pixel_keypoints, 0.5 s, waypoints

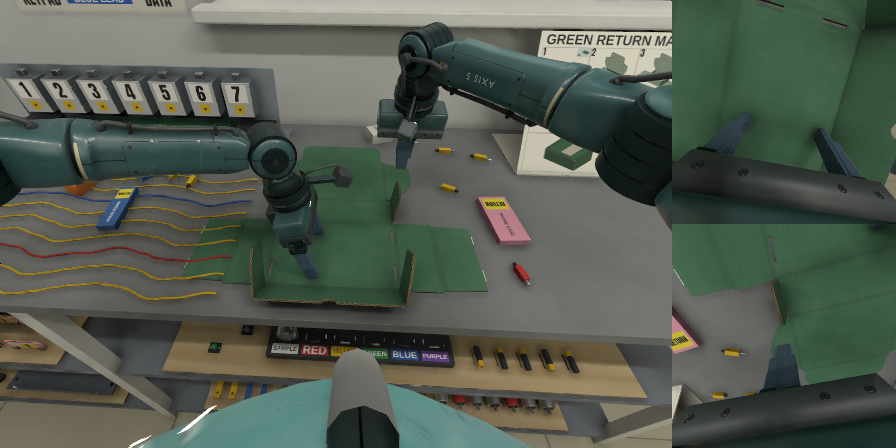R 129 -123 608, 1 59 80, -100 -5 4, 0. L -38 46 554, 24 69 68, -5 71 -70, 90. Base. Head 3 46. Camera 443, 0 -70 -71

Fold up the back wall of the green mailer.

R572342548566418542557417542 L457473522475584514481510520 B500500500
